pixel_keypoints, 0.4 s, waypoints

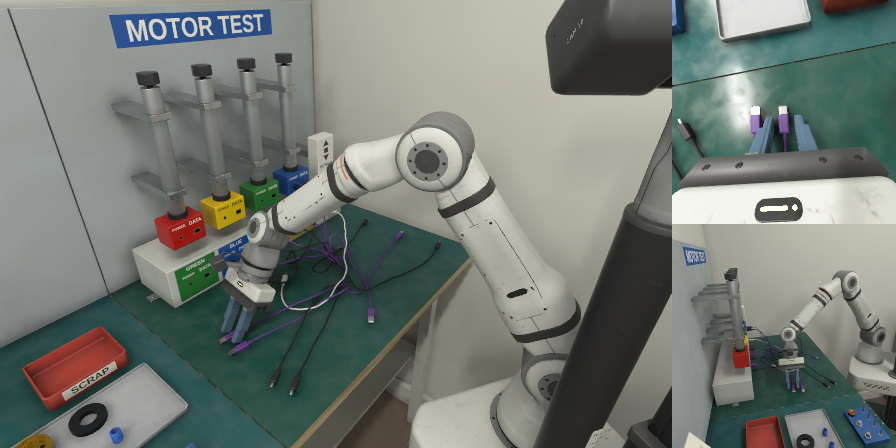R -212 221 832, -35 93 12, -70 -35 62, 30. Base. Camera 616, 0 -87 -49

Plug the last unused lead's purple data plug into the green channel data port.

R416579500399662511394655489 B500500500
